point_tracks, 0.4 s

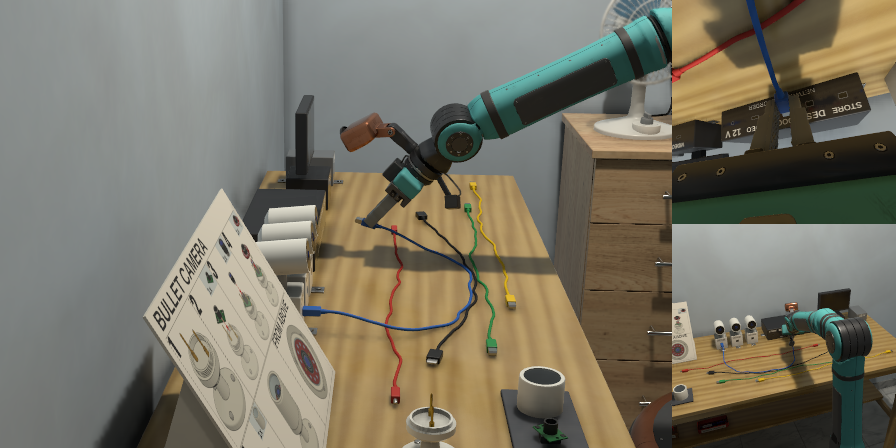R 69 -12 1805, -64 67 39, -24 31 -92, 14. Base. Camera 617, 1 -95 -31
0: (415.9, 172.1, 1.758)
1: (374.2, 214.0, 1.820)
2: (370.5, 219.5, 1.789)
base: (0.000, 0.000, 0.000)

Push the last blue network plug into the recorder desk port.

0: (403.2, 187.2, 1.756)
1: (359.1, 232.3, 1.798)
2: (358.7, 235.8, 1.779)
